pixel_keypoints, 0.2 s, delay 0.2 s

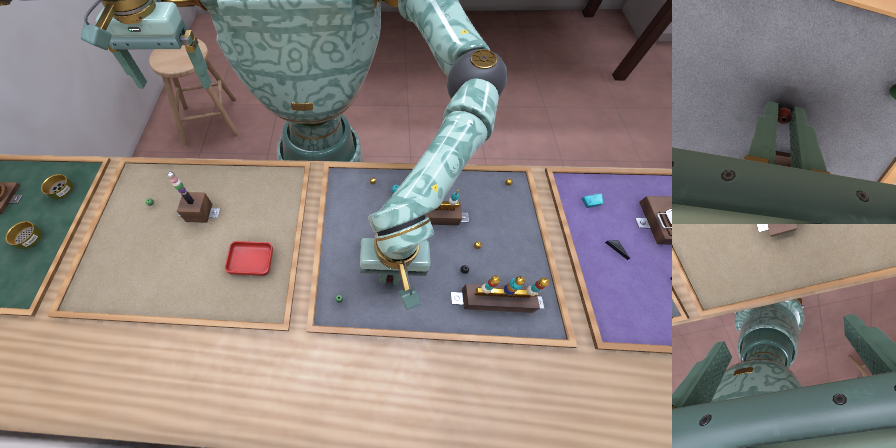R -292 -257 619, 5 49 87, -100 -3 7, 110. L 103 102 668, 6 49 87, -100 -3 9, 13. Base. Camera 657, -5 -49 -87

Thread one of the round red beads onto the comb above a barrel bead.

R300181500 L570480429557530440567532441 B500500500
